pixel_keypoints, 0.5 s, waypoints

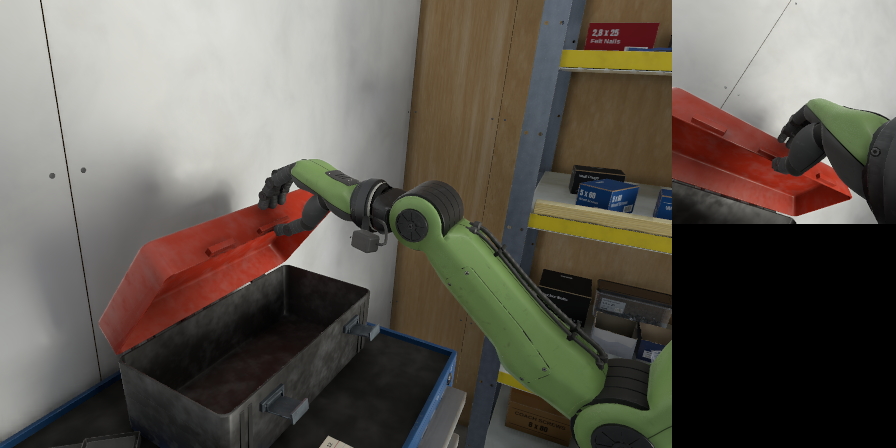R -85 -13 625, -67 44 59, -46 -88 14, 25, tips 15 26 125, 21 67 126, 4 66 125, -12 67 122. Camera 489, 4 -94 -33

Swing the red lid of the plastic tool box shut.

R505442493459545498428444496t500465497i500525500m500526500r500526500
